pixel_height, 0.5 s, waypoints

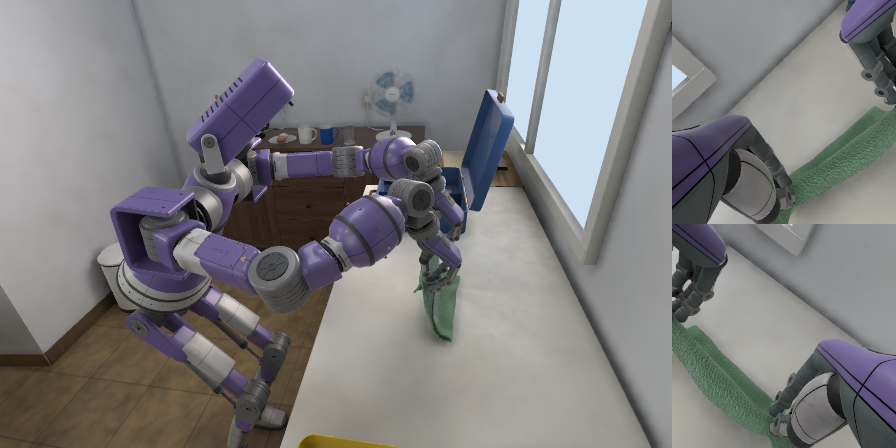R 172 547 690, -25 96 8, 96 26 -13, 0, tips 15 38 124, 22 51 126, 2 48 124, -13 47 122. L 219 547 843, -24 97 8, -86 -25 43, 0, tips 15 -43 122, 16 -59 125, 3 -57 125, -12 -53 122. Base. Camera 690, -4 49 87, 100 7 0

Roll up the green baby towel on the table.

R429277147502501503500t505536481i497476488m502491495r500501500 L435240146501501504499t505473485i504520492m501510495r500499500 B500500500
